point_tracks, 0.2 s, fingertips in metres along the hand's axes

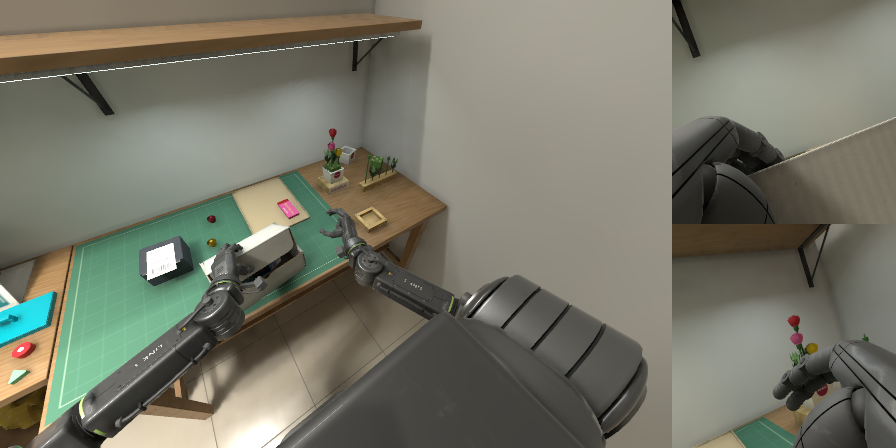R -28 -6 681, -79 -15 59, 37 -89 27, 48, tips 13 9 104, 20 70 106, 6 70 105, -9 34 55, -18 33 50. L -247 94 606, 9 5 99, 57 81 -9, 51, tips 14 -8 105, 17 -70 106, 4 -73 105, -10 -79 103, -24 -73 91. Base. Head -33 47. Camera 662, 0 -68 -73
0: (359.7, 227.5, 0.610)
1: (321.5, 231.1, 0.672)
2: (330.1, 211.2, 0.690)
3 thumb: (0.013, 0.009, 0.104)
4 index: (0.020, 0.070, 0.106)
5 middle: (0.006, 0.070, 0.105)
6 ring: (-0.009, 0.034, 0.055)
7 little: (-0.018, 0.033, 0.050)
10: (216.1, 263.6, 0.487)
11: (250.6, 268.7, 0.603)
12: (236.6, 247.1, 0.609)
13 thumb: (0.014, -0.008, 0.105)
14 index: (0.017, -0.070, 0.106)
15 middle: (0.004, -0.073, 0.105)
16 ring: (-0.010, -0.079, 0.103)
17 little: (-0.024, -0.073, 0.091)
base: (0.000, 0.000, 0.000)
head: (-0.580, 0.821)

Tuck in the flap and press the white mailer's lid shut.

0: (359.7, 227.5, 0.610)
1: (321.5, 231.1, 0.672)
2: (330.0, 211.2, 0.690)
10: (216.8, 265.0, 0.488)
11: (249.4, 267.0, 0.606)
12: (238.3, 250.0, 0.610)
13 thumb: (0.013, -0.015, 0.105)
14 index: (0.017, -0.068, 0.106)
15 middle: (0.004, -0.071, 0.105)
16 ring: (-0.010, -0.080, 0.102)
17 little: (-0.023, -0.070, 0.092)
head: (-0.578, 0.820)
